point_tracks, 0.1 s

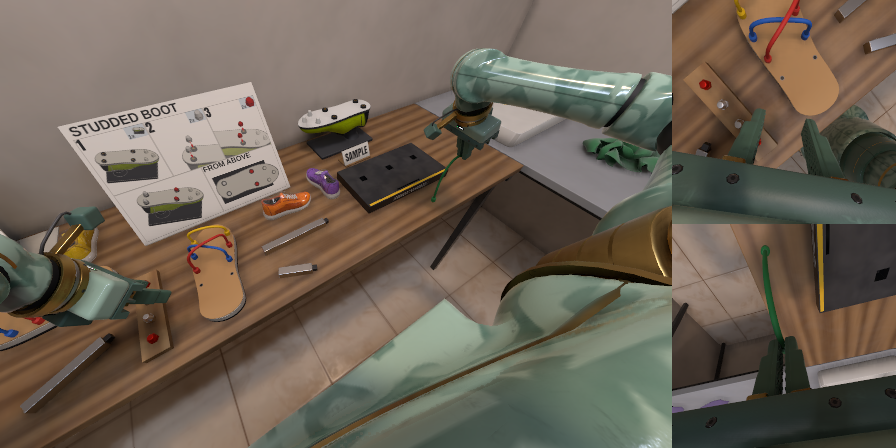R 321 -179 590, 36 38 85, -50 -69 52, 5. L -315 114 399, 10 33 94, 94 27 -20, 41. Base. Camera 1329, 0 -61 -79
0: (469.5, 114.2, 0.488)
1: (467.3, 154.1, 0.583)
2: (459.4, 148.8, 0.596)
10: (65.2, 284.7, 0.286)
11: (163.0, 296.3, 0.393)
12: (134.8, 284.5, 0.405)
base: (0.000, 0.000, 0.000)

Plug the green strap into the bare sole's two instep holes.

0: (457.2, 111.4, 0.470)
1: (451.7, 156.6, 0.565)
2: (445.5, 152.2, 0.576)
10: (72.3, 283.0, 0.290)
11: (167.3, 294.4, 0.398)
12: (139.3, 282.7, 0.409)
